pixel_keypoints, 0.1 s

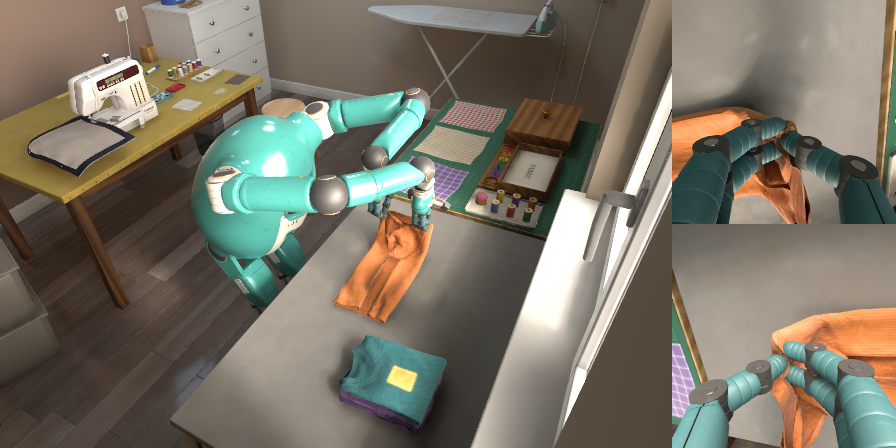R 271 -3 1490, 18 61 77, -51 73 -46, 0, tips 0 -6 143, 12 7 145, -12 6 145. L 150 -40 1546, 18 61 77, 64 -67 38, 0, tips 0 6 143, 12 -7 145, -12 -7 145. Base. Camera 1066, -5 -78 -62

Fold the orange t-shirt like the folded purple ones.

R581464481585497484583505484t500515492i500485493m500487494 L537446482544480484540486484t500485492i500513494m500515493
